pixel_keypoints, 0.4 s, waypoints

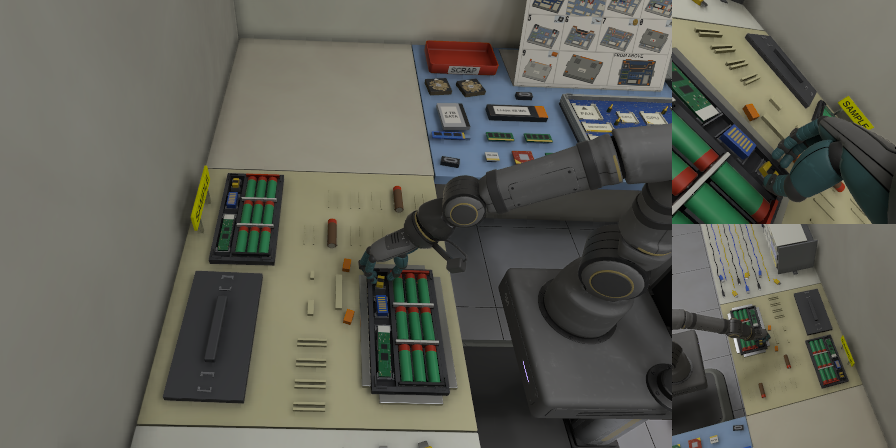R 84 94 867, -4 65 76, -100 -2 -4, 18, tips 13 24 104, 20 55 106, 5 54 105. Base. Camera 1558, 4 -64 -76

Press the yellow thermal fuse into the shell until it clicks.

R554519508554580508536580508t500500500i500500500m500500500 B500500500
